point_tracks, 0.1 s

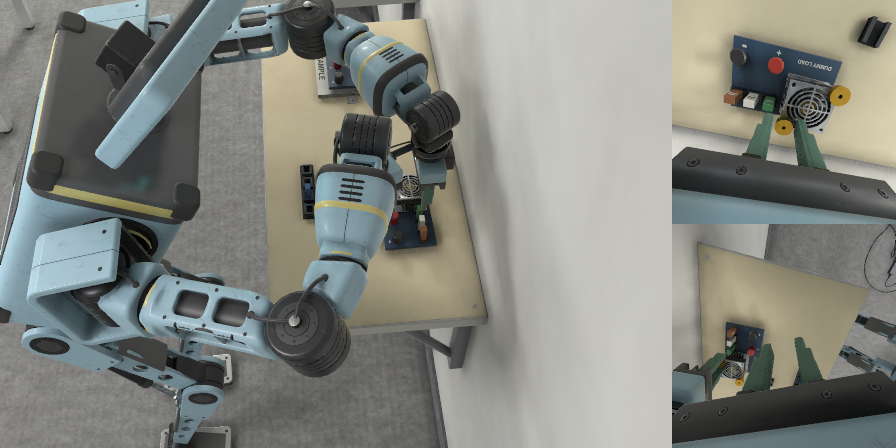R 52 -8 1334, 3 57 82, -86 44 -27, 29. L 171 -64 1507, 3 57 82, -8 -82 57, 29. Base. Camera 1272, -3 -57 -82
0: (365.3, 174.3, 1.236)
1: (377.5, 212.3, 1.341)
2: (353.2, 224.7, 1.328)
10: (428.5, 149.2, 1.409)
11: (422.4, 179.8, 1.521)
12: (426.2, 199.9, 1.493)
base: (0.000, 0.000, 0.000)

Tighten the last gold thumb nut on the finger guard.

0: (365.5, 174.3, 1.237)
1: (377.6, 212.3, 1.341)
2: (353.3, 224.7, 1.328)
10: (428.7, 149.2, 1.408)
11: (417.3, 181.2, 1.519)
12: (431.7, 198.3, 1.495)
